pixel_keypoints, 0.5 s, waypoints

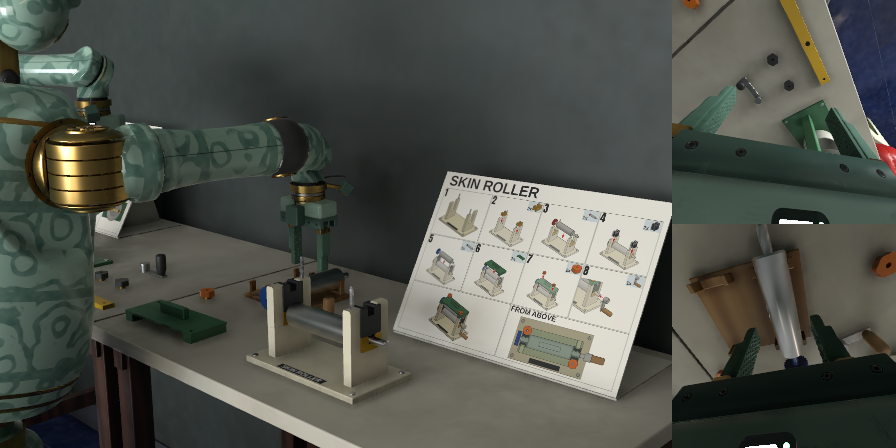R -51 70 1710, 1 97 23, 70 15 -70, 62. L -474 -97 1793, 2 97 22, -100 2 1, 110. Base. Camera 547, -1 -97 -23

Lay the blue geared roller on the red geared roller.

R472499506459582506487595507 L259337500232427500296425500 B500500500
